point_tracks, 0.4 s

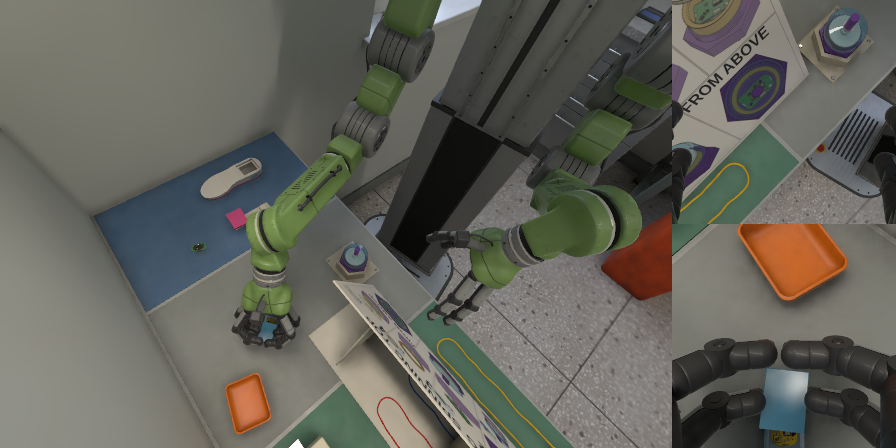R -146 240 676, -14 91 38, -99 -15 -2, 1, tips 18 -11 126, 18 7 124, -18 20 130, -18 -20 130. L 191 96 604, -48 40 78, 13 -85 51, 126, tips 18 74 147, 18 -74 147, -18 -74 147, -18 74 147. Base. Camera 1553, 9 -52 -85
0: (267.1, 291.7, 0.630)
1: (268.6, 341.4, 0.677)
2: (258.1, 339.9, 0.676)
3: (0.018, -0.011, 0.126)
4: (0.018, 0.007, 0.124)
5: (-0.018, 0.020, 0.130)
6: (-0.018, -0.020, 0.130)
10: (496.5, 254.4, 0.511)
11: (438.4, 240.5, 0.642)
12: (440.9, 315.4, 0.567)
13: (0.018, 0.074, 0.147)
14: (0.018, -0.074, 0.147)
15: (-0.018, -0.074, 0.147)
16: (-0.018, 0.074, 0.147)
base: (0.000, 0.000, 0.000)

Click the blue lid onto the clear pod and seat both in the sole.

0: (268.0, 284.2, 0.652)
1: (272.2, 332.8, 0.698)
2: (262.1, 332.2, 0.697)
5: (-0.018, 0.005, 0.122)
6: (-0.018, -0.005, 0.122)
10: (496.3, 253.9, 0.511)
11: (438.4, 240.2, 0.642)
12: (440.9, 315.0, 0.567)
